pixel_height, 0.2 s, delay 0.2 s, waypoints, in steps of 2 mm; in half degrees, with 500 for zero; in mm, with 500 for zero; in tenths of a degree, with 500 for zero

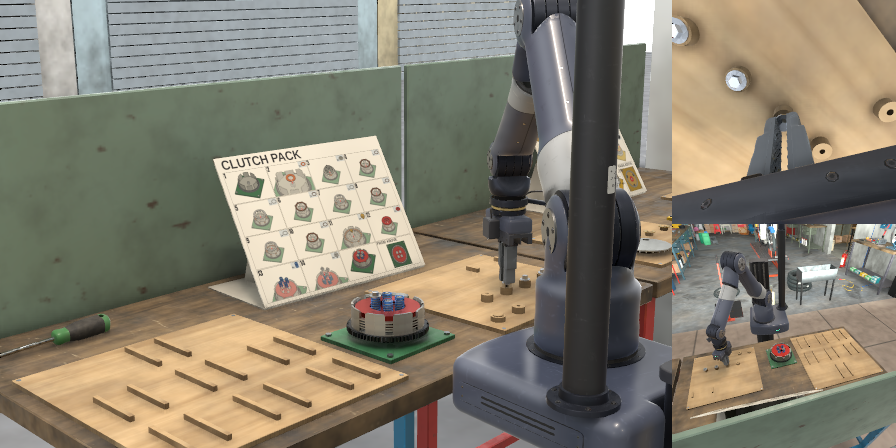R 313 518 1733, 0 100 0, 25 0 -97, 9. Base. Camera 1422, 0 23 97, 100 2 0

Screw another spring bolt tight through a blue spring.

R504250477500480500492 B500500500
